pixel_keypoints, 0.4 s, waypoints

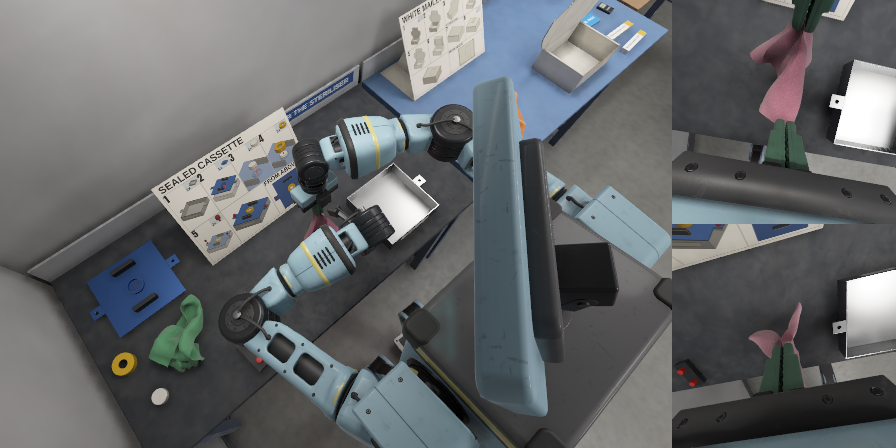R -48 -37 984, 4 48 88, 75 -59 29, 2. L 33 51 959, -20 22 96, 77 -57 29, 2. Base. Camera 1089, 2 -42 -91

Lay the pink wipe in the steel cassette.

R477439500477482499485472501 L524515500514525499509530501 B500436501
